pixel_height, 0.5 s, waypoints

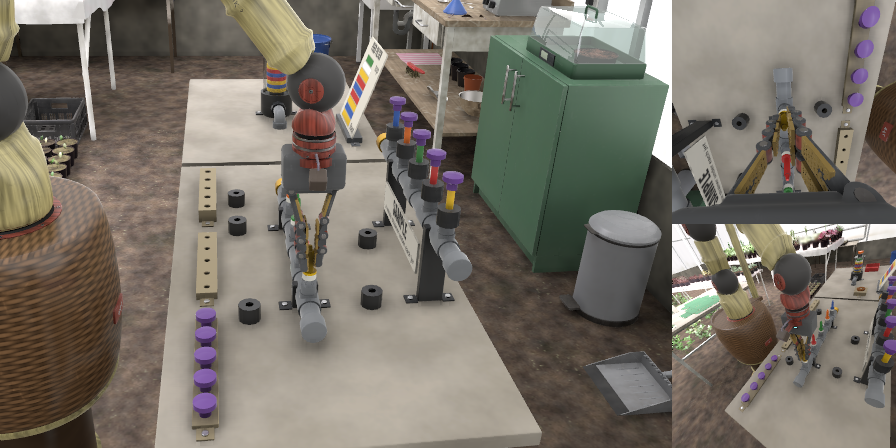R -18 568 990, 0 100 1, -99 0 -15, 10. Camera 697, 2 46 89, 100 -4 0

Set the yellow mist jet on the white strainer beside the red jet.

R310253129498501500516
